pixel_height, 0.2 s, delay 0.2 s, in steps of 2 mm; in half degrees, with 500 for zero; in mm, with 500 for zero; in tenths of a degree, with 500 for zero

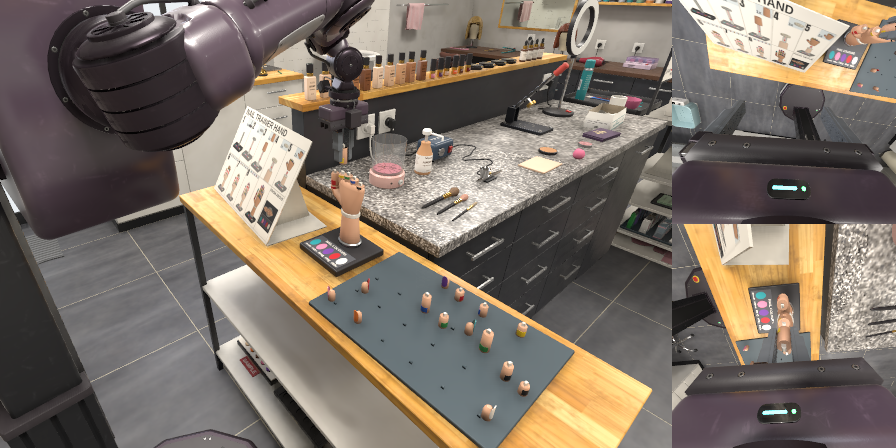R 19 343 912, 0 100 0, 79 0 61, 18. L -243 160 979, 0 100 0, 71 0 -71, 110. Base. Camera 1437, 0 51 86, 100 -1 0

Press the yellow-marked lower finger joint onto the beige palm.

R342162537500500500482 L229067639500500500500 B500500500
